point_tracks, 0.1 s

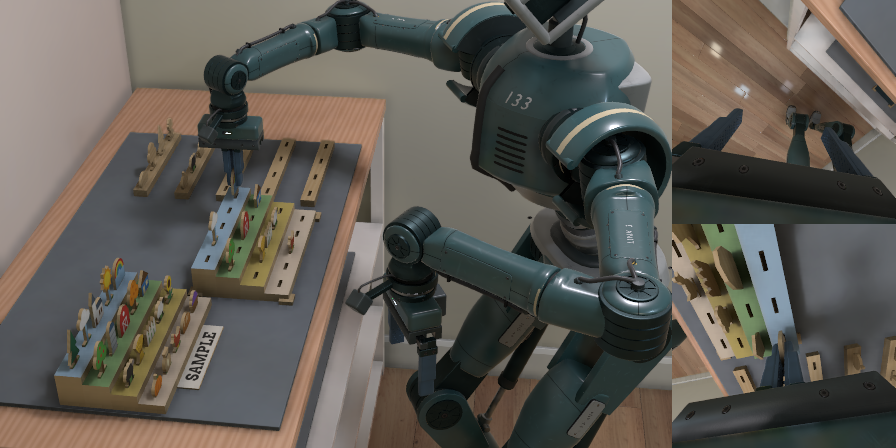R -188 -85 2081, 3 85 53, -99 -6 15, 4. L 105 191 1575, 2 85 53, -29 -50 82, 110. Base. Camera 1129, -2 -85 -53
0: (228.8, 119.2, 2.017)
1: (240.2, 177.5, 2.079)
2: (227.6, 176.8, 2.083)
10: (410.9, 289.3, 1.511)
11: (394.7, 332.1, 1.628)
12: (426.2, 387.7, 1.522)
base: (0.000, 0.000, 0.000)

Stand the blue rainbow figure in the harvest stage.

0: (228.7, 120.9, 2.018)
1: (239.1, 179.1, 2.080)
2: (228.4, 178.5, 2.083)
